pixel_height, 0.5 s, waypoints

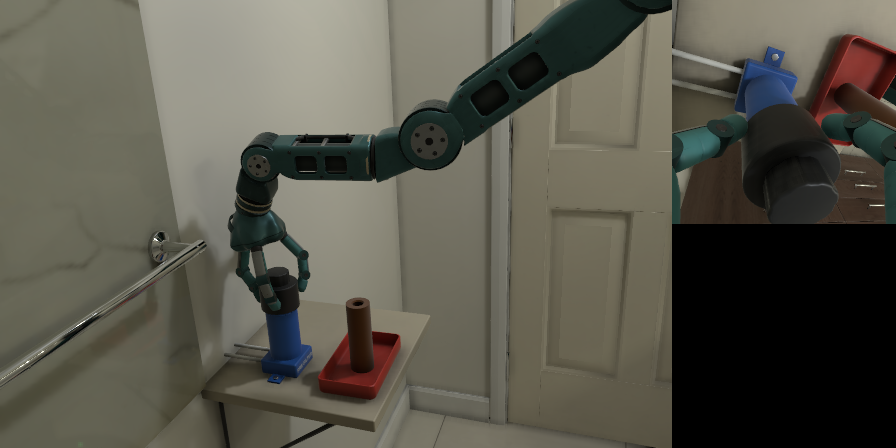R -138 473 977, 22 97 -13, 82 -25 -52, 66, tips 0 -40 153, 36 21 153, -36 21 153. Base. Camera 618, -3 34 94, 100 8 0

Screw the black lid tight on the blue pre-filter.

R278292144500625500480t500531488i462478481m538478481 B500500500
